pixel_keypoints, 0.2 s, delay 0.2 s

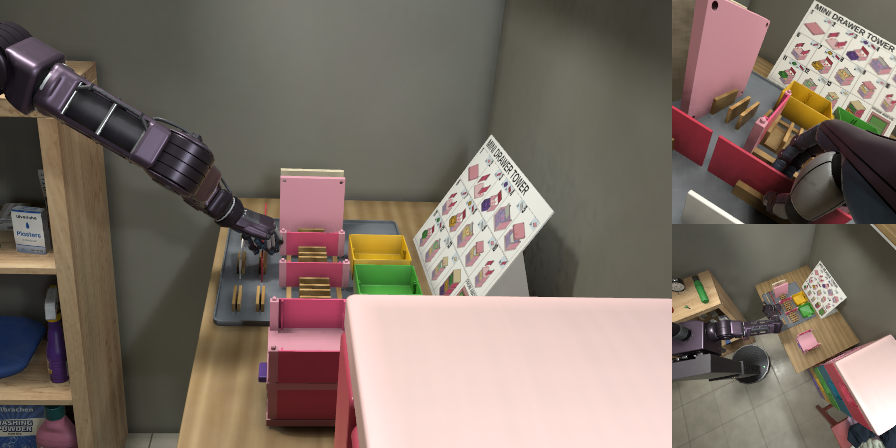R -152 53 1543, 7 76 64, 99 -11 2, 18, tips 12 24 104, 20 55 105, 6 55 105, -8 34 56, -18 33 50. Base. Camera 1525, 5 -91 -42

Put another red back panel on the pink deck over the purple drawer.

R419469500421536500433534500t500506500i500493500m500491500l500500500 B500500500
